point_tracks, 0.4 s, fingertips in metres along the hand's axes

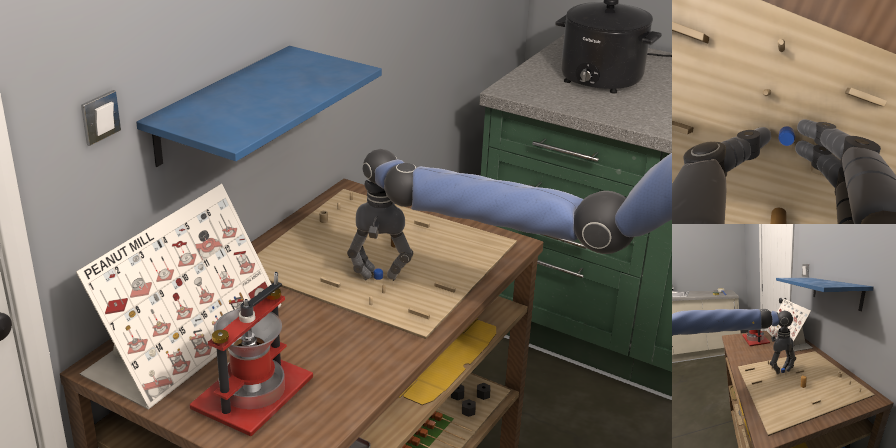R 101 104 2384, 1 87 50, -95 -14 27, 33, tips 0 -29 177, 15 27 178, -15 27 178. Base. Camera 2129, -1 -86 -51
0: (379.3, 223.1, 2.324)
1: (390.2, 270.3, 2.377)
2: (367.9, 266.8, 2.391)
3 thumb: (0.000, -0.029, 0.177)
4 index: (0.015, 0.027, 0.178)
5 middle: (-0.015, 0.027, 0.178)
base: (0.000, 0.000, 0.000)

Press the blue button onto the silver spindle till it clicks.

0: (379.2, 222.7, 2.324)
1: (387.7, 269.5, 2.378)
2: (370.3, 266.8, 2.389)
3 thumb: (0.000, -0.021, 0.177)
4 index: (0.015, 0.021, 0.178)
5 middle: (-0.015, 0.021, 0.178)
